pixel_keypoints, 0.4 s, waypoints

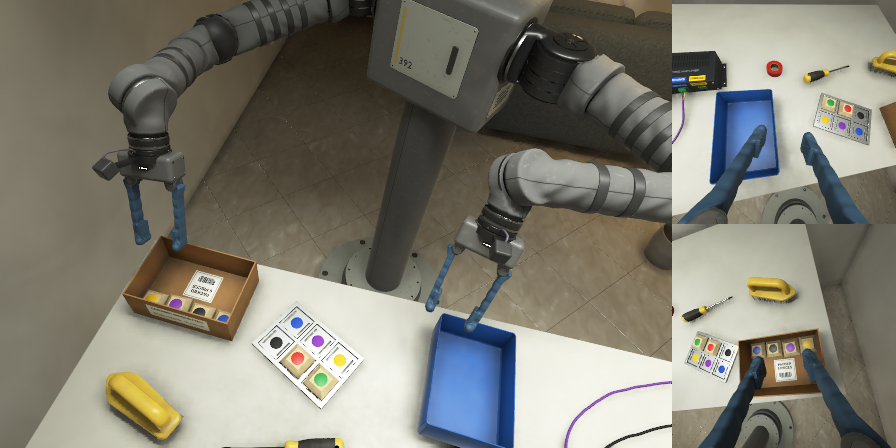R -319 25 789, -6 91 42, -97 -15 17, 58. L 199 150 742, -34 88 34, -86 -43 27, 54. Camera 853, 7 -62 -78

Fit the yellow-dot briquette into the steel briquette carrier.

R305494544331582553294568549 L646540500595613501635645501
